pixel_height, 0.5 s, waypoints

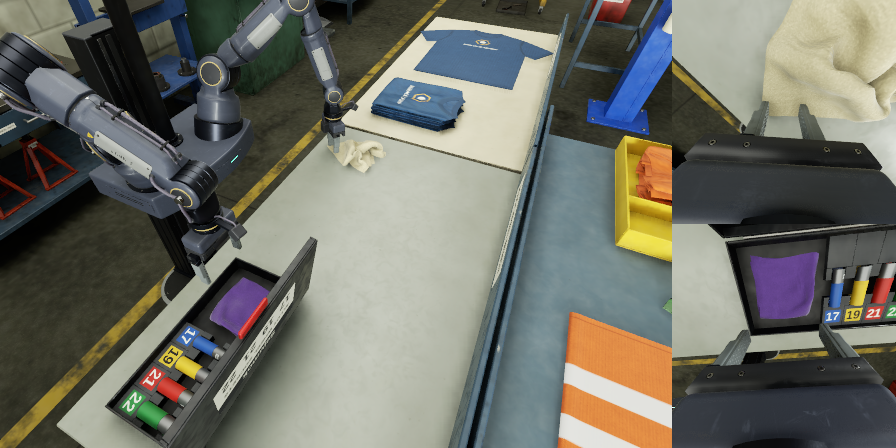R -262 663 516, 0 100 0, -45 0 -89, 100. L -16 839 1207, -1 100 0, 41 0 -91, 43. Base. Camera 855, -1 73 69, 100 1 0

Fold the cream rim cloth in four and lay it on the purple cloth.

R220260192 L333146011500500499471 B500500500
